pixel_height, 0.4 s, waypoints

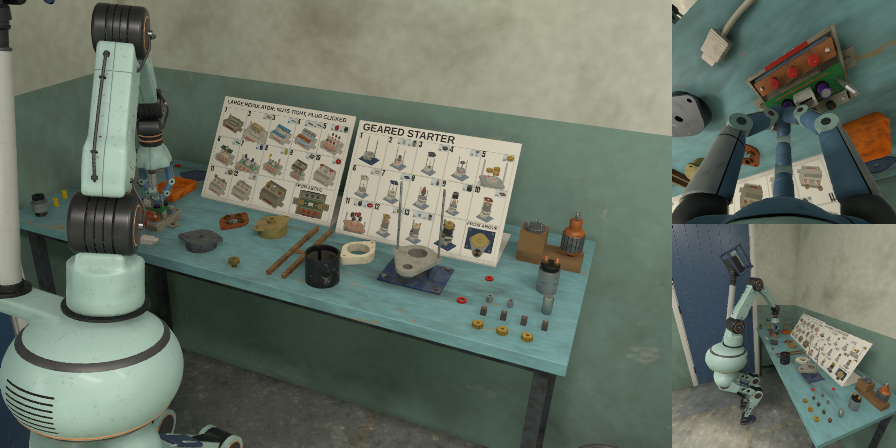R -459 708 1587, -1 100 0, -9 0 100, 0, tips 0 -7 147, 4 3 144, -8 4 147. Base. Camera 783, 1 44 90, 100 -1 0

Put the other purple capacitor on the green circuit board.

R156197073499500500500t500510496i493497498m509496495 B500500500
